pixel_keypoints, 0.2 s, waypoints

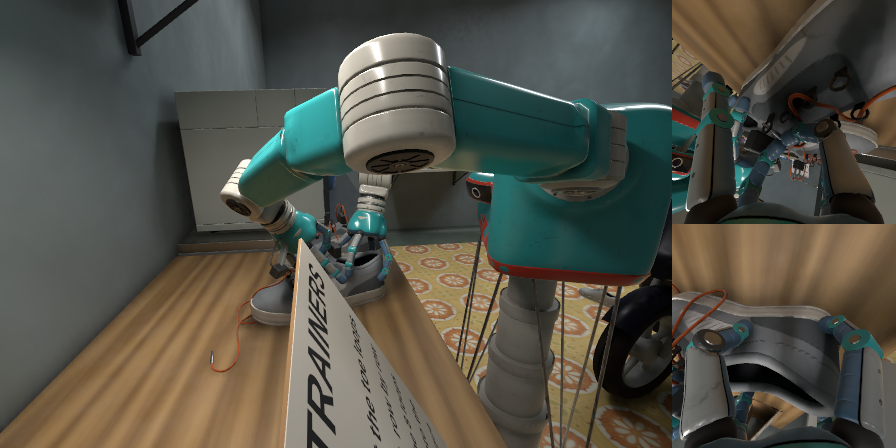R 51 99 691, -18 98 -4, 89 14 -43, 84, tips 0 -51 123, 55 0 123, 0 46 123, -58 0 123. L -31 65 649, 48 55 68, -70 70 -8, 0, tips 0 6 112, 82 0 120, 0 -7 112, -77 0 121. Base. Camera 364, -3 -95 -30

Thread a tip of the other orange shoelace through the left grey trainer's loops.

R532486503504563499543576506t501534492i453498488m512457486r535498496 L450499492482556489489546489t500483483i504500497m500525474r499500499 B501500500
